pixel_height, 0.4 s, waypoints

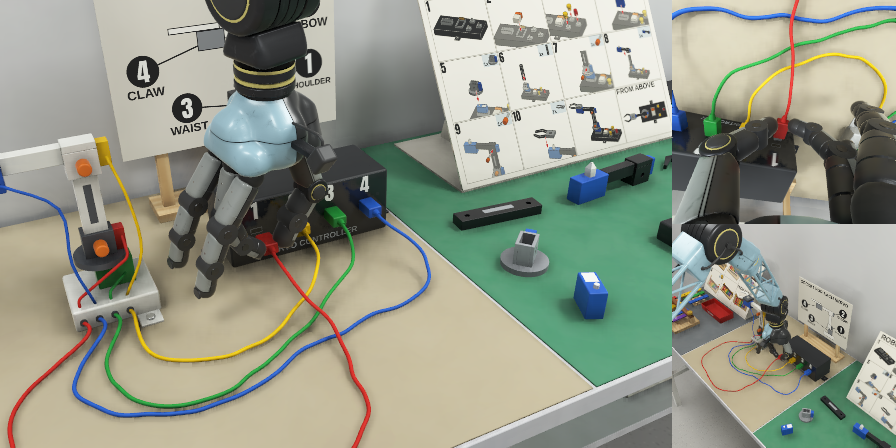R -83 404 677, -5 100 6, -80 0 -60, 12, tips 0 -20 175, 30 95 176, 0 15 177, -30 95 176. Camera 465, -1 50 87, 100 2 0

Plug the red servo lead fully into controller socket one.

R265232061500499502488t500521491i500500500m500469484r500500500
